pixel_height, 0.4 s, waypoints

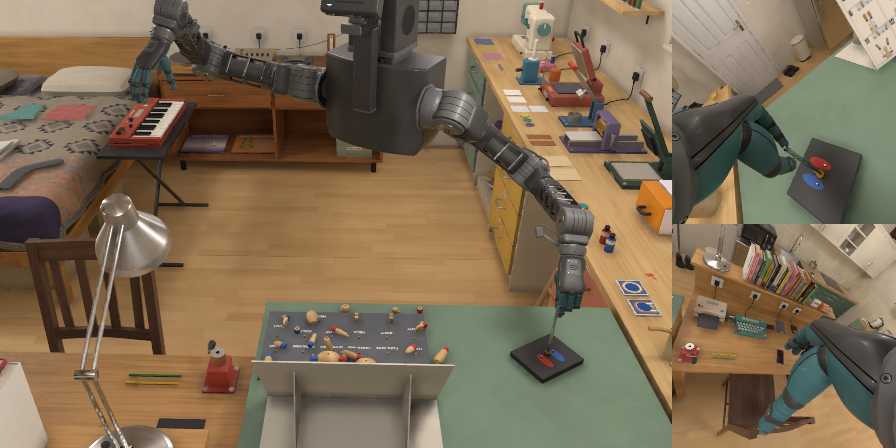R -482 576 1628, 0 100 0, -52 0 -86, 96, tips 15 -12 123, 21 106 124, 4 106 125, -13 107 122. L 563 1010 1239, -2 100 -2, 15 2 99, 7, tips 15 -31 125, 15 -63 125, 6 -43 74, -10 -41 66. Base. Camera 1186, 0 52 85, 100 0 0

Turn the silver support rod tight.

R157091609 L558308175500501500493t500494500i501505500m500500500r500500500 B500500500
